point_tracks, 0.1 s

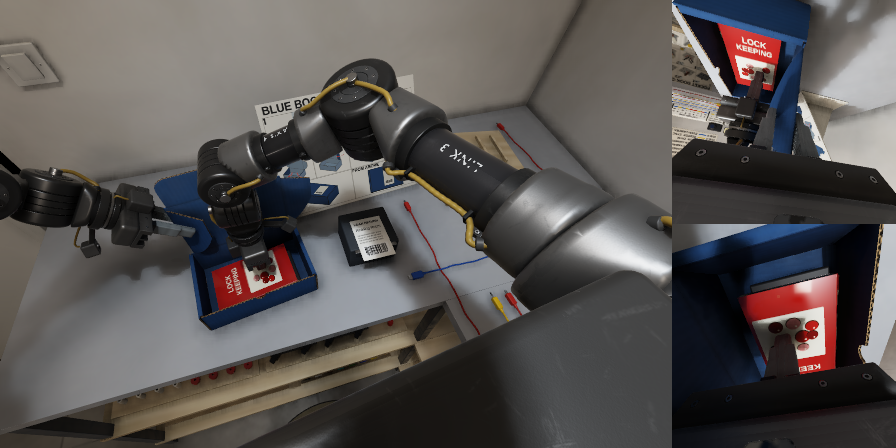R -174 92 703, 0 60 80, 40 73 -55, 0. L -300 3 614, 65 20 74, -40 -73 55, 23. Base. Camera 669, 0 -60 -80
0: (247.2, 232.9, 0.607)
1: (258.1, 259.4, 0.709)
2: (260.5, 266.4, 0.698)
10: (115.1, 210.9, 0.526)
11: (184.0, 217.0, 0.626)
12: (186.8, 232.6, 0.602)
base: (0.000, 0.000, 0.000)

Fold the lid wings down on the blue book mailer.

0: (248.6, 235.2, 0.614)
1: (259.0, 261.4, 0.715)
2: (261.3, 268.3, 0.704)
10: (120.0, 209.4, 0.531)
11: (188.3, 219.7, 0.624)
12: (189.7, 227.1, 0.613)
base: (0.000, 0.000, -0.001)
